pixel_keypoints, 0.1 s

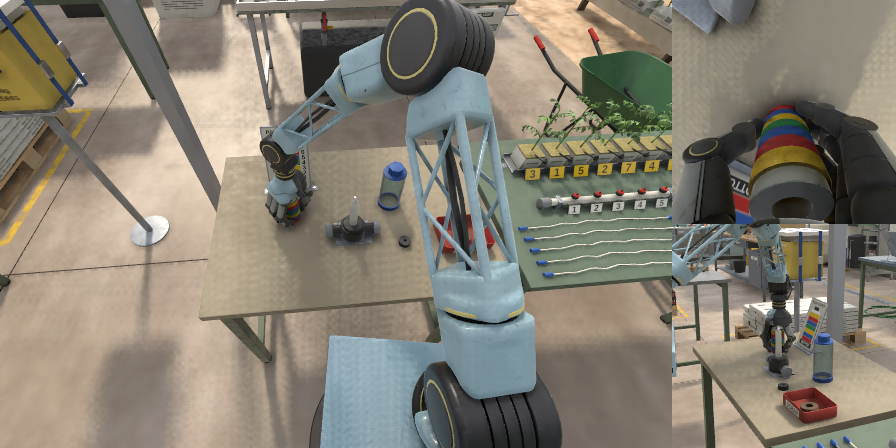R -147 -40 1000, -1 59 81, -77 51 -39, 52, tips 0 -37 175, 30 24 177, 0 38 179, -30 24 177. Camera 826, 0 -58 -82

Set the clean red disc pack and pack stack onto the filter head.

R451432469462465470447478475t500513496i500497499m500483497r500497499
